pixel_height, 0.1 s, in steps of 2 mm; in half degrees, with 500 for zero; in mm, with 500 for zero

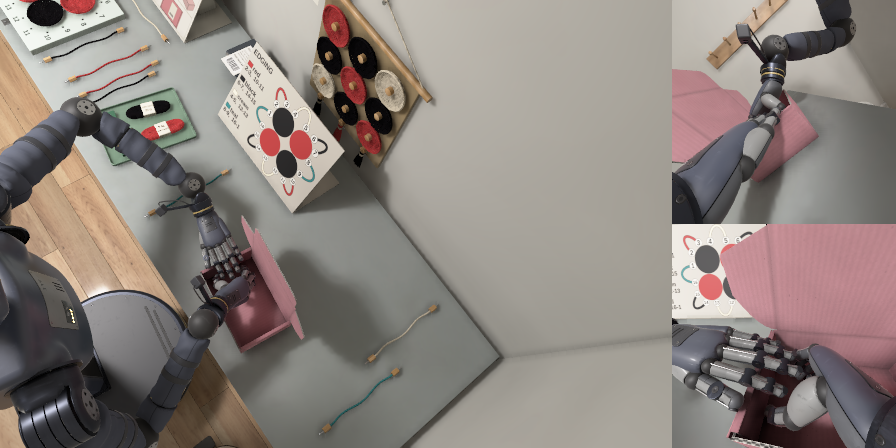R -80 1336 315, -24 79 56, 92 1 38, 56, tips 18 13 125, 21 84 126, 4 84 125, -13 85 122, -28 87 109. L -119 1346 370, 24 90 -37, -40 44 80, 22, tips 50 -107 73, 26 -134 106, 4 -153 102, -18 -145 97, -39 -120 89. Camera 2169, 16 93 34, 99 -17 0

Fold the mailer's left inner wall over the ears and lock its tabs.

R229274416500500500503t497497500i500500500m500500500r500500500l500500500 L217255414501500501505t504502501i501492493m500500500r500500500l500499497
